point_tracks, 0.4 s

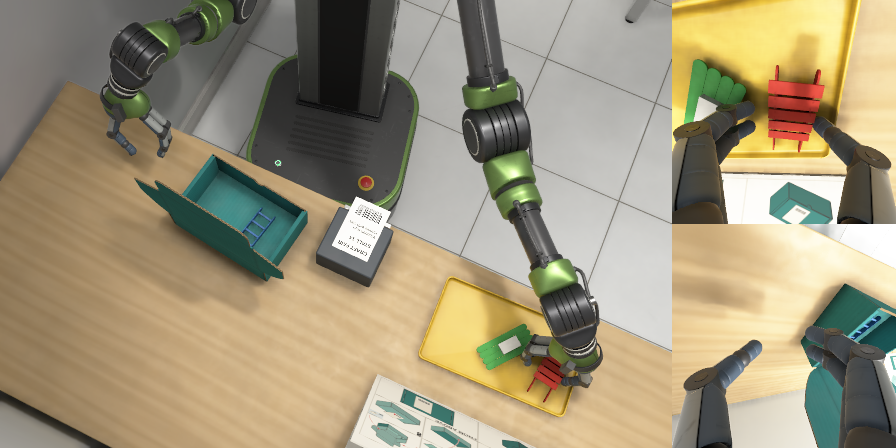R -380 -153 1520, 17 69 70, 98 -3 -21, 48, tips 0 -33 145, 12 31 146, -12 32 147. L 411 279 1463, -16 43 89, 82 56 -12, 63, tips 0 41 145, 12 -40 146, -12 -39 146. Base. Camera 1489, 2 -32 -95
0: (123.7, 98.5, 1.436)
1: (129.8, 147.5, 1.527)
2: (161.1, 146.0, 1.513)
3: (0.000, -0.033, 0.145)
4: (0.012, 0.031, 0.146)
5: (-0.012, 0.032, 0.147)
10: (575.3, 350.6, 1.356)
11: (566.4, 380.3, 1.458)
12: (529.7, 355.2, 1.468)
13: (0.000, 0.041, 0.145)
14: (0.012, -0.040, 0.146)
15: (-0.012, -0.039, 0.146)
base: (0.000, 0.000, 0.000)

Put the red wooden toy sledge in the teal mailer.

0: (123.9, 98.7, 1.435)
1: (129.9, 147.7, 1.527)
2: (161.4, 146.2, 1.513)
4: (0.012, 0.032, 0.146)
5: (-0.012, 0.032, 0.146)
10: (575.1, 350.9, 1.359)
11: (563.4, 378.6, 1.461)
12: (531.6, 356.8, 1.470)
13: (0.000, 0.036, 0.145)
14: (0.012, -0.033, 0.146)
15: (-0.012, -0.033, 0.146)
